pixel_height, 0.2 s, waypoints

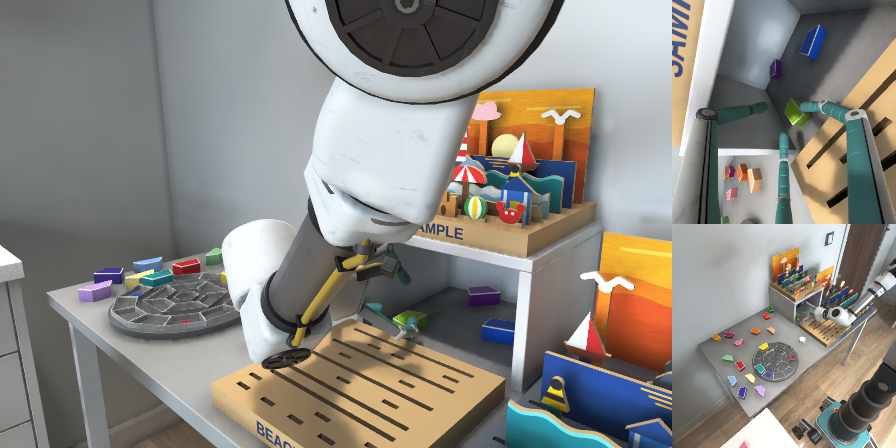R 87 288 676, 56 45 70, -33 89 -31, 55, tips 0 -34 200, 30 17 200, -29 17 199. Base. Camera 346, 0 24 97, 100 2 0

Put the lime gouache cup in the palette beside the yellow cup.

R404307043491496505491t500503499i497498499m502499499 B500501500
